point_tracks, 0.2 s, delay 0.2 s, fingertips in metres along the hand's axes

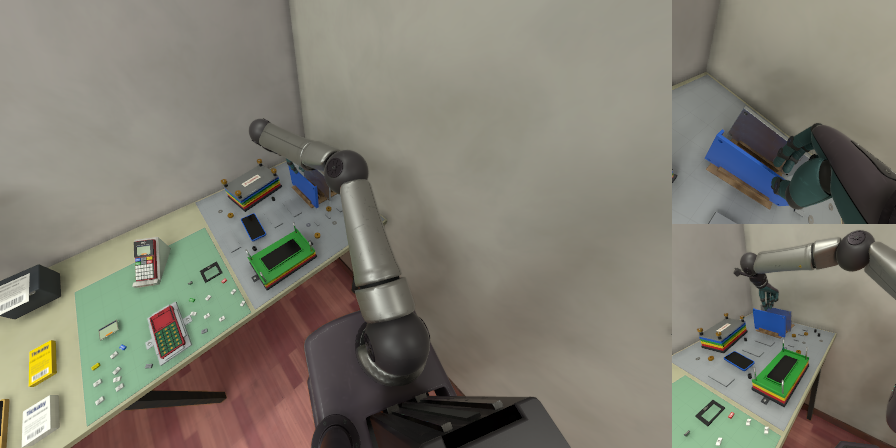R -149 -220 900, 0 61 79, 77 -51 39, 11, tips 15 34 124, 24 60 125, 6 60 125, -10 40 66, -21 39 60. Base. Camera 1598, 0 -60 -80
0: (293.7, 141.3, 0.805)
1: (294.7, 169.8, 0.894)
2: (301.2, 166.6, 0.906)
3 thumb: (0.015, 0.034, 0.124)
4 index: (0.024, 0.060, 0.125)
5 middle: (0.006, 0.060, 0.125)
6 ring: (-0.010, 0.040, 0.066)
7 little: (-0.021, 0.039, 0.060)
base: (0.000, 0.000, 0.000)

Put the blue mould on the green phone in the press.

0: (294.4, 142.1, 0.813)
1: (295.3, 170.1, 0.903)
2: (301.9, 166.9, 0.915)
3 thumb: (0.015, 0.033, 0.124)
6 ring: (-0.010, 0.040, 0.067)
